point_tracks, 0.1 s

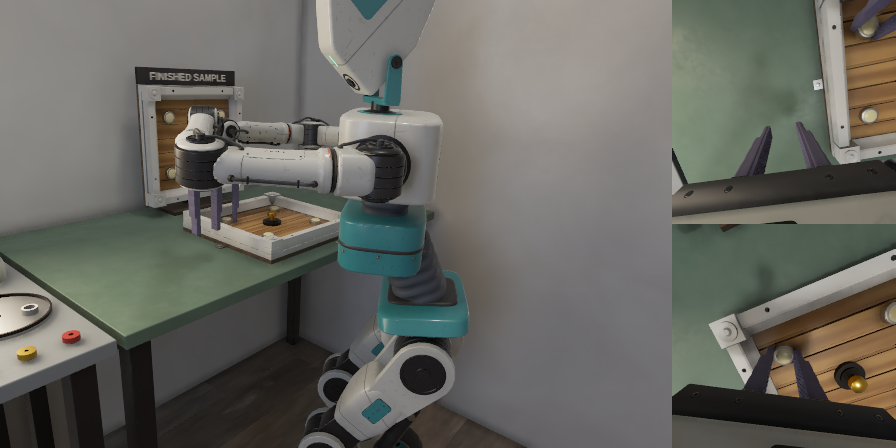R -323 -18 1428, -6 95 31, 93 -7 37, 36. L -316 8 1179, -6 95 31, 65 -20 74, 45. Base. Camera 476, 6 -95 -30
0: (225.0, 177.3, 1.391)
1: (216.0, 217.7, 1.418)
2: (235.0, 216.5, 1.438)
10: (204.1, 178.0, 1.142)
11: (216.4, 223.4, 1.203)
12: (193.8, 228.9, 1.155)
base: (0.000, 0.000, 0.000)

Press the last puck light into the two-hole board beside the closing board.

0: (224.9, 181.7, 1.395)
1: (217.8, 221.8, 1.424)
2: (233.4, 220.8, 1.441)
10: (203.7, 178.3, 1.143)
11: (216.1, 223.7, 1.204)
12: (193.5, 229.2, 1.156)
